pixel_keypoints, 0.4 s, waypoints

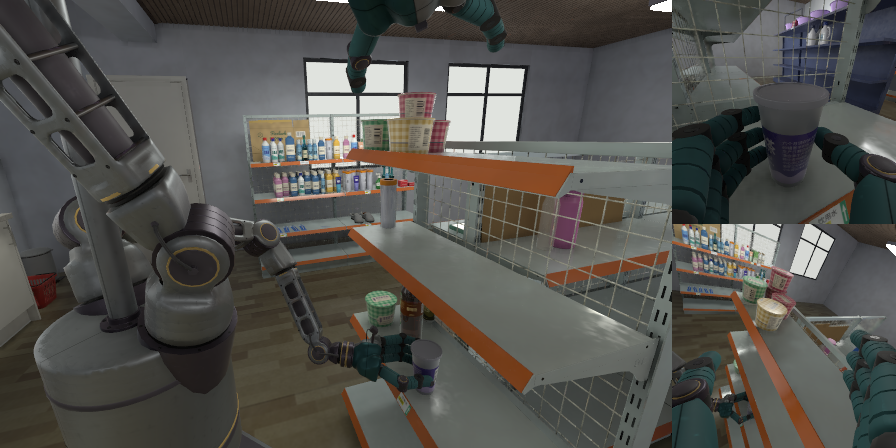R 146 -302 536, 35 4 93, 90 -28 -33, 202, tips 0 -119 232, 37 116 235, 0 116 235, -37 116 235. L 288 474 1015, 99 11 -12, -15 27 -95, 75, tips 0 61 232, 37 -45 235, 0 -43 235, -37 -40 235. Camera 824, -3 -96 -28

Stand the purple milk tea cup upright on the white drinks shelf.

R573171500523285500648196500 L545701502583729492579692511t500510500i500485500m500485500r500485500
